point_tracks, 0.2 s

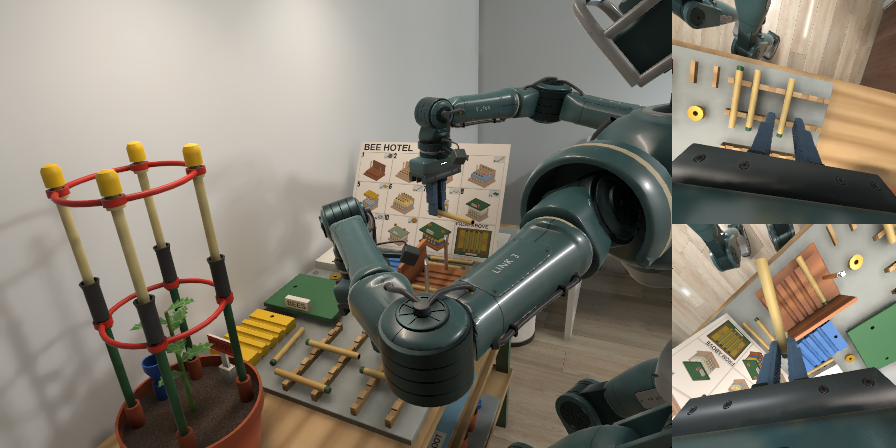R 222 -34 1018, 11 92 37, -81 29 -50, 11. L 77 185 753, 32 92 24, -51 37 -77, 26. Base. Camera 566, -11 -92 -37
0: (433.9, 154.4, 0.974)
1: (440.5, 205.7, 1.025)
2: (430.7, 209.5, 1.010)
10: (360.0, 270.4, 0.725)
11: (376.1, 344.3, 0.735)
12: (388.1, 328.5, 0.771)
base: (0.000, 0.000, 0.000)

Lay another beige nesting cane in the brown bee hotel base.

0: (424.1, 171.9, 0.951)
1: (428.1, 223.9, 1.002)
2: (423.4, 227.2, 0.988)
10: (359.8, 270.4, 0.725)
11: (375.8, 344.3, 0.735)
12: (387.8, 328.6, 0.771)
